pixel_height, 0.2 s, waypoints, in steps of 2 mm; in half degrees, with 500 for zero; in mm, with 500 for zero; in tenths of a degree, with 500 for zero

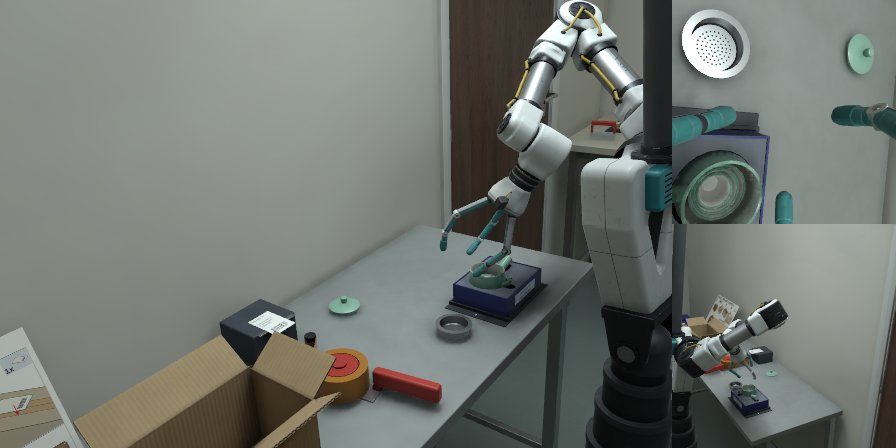R 234 595 1213, -54 83 13, -37 -37 85, 88, tips 0 -51 200, 43 25 199, -43 25 199. Base. Camera 1529, -3 38 93, 100 8 0

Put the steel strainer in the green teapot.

R457277455485506496501t500500500i500500500m500500500 B500500500
